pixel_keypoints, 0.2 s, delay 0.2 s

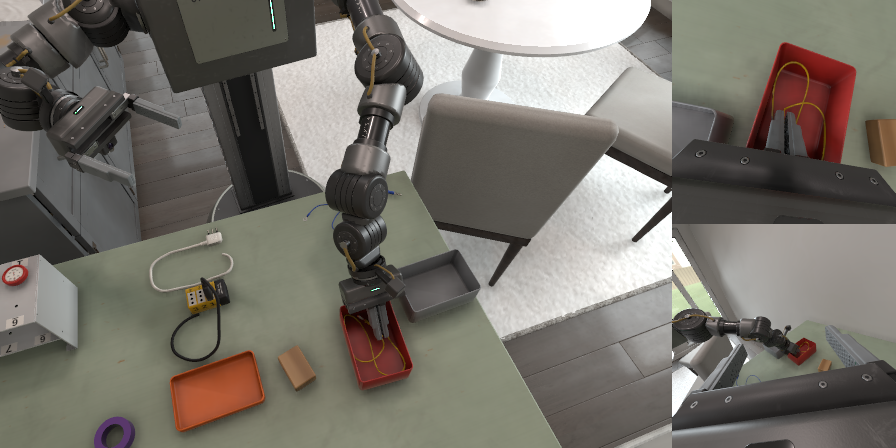R -269 -110 628, 93 36 -9, -35 78 -52, 110. L 86 207 838, 21 91 36, -94 29 -18, 3. Camera 846, -1 -56 -83

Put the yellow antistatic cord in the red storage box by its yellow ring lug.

L532578500535662499552654501
